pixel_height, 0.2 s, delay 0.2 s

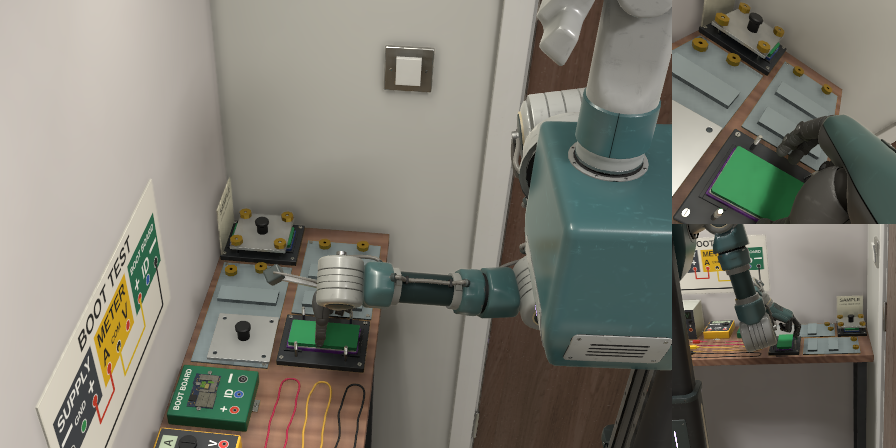R -24 1066 1079, -14 99 2, 11 0 99, 63, tips 15 7 124, 24 85 125, 6 86 125, -10 39 64, -22 40 58. Base. Camera 1108, 0 62 79, 100 0 0

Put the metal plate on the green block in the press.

R277313059501478492500t500501500i500500500m500500500r500501501l500500500 B500500500
